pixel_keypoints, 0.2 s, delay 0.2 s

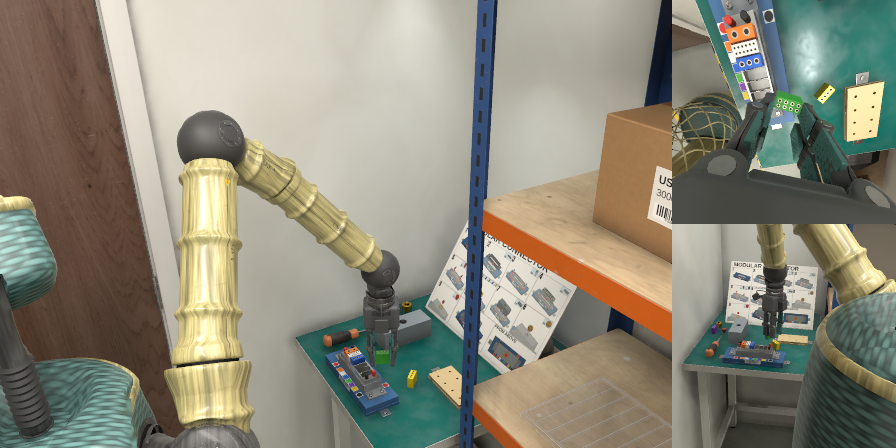R 110 307 1425, 6 90 43, 100 -3 -7, 31. Camera 1009, -6 -90 -43

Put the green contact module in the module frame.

R527618510524684506532681513
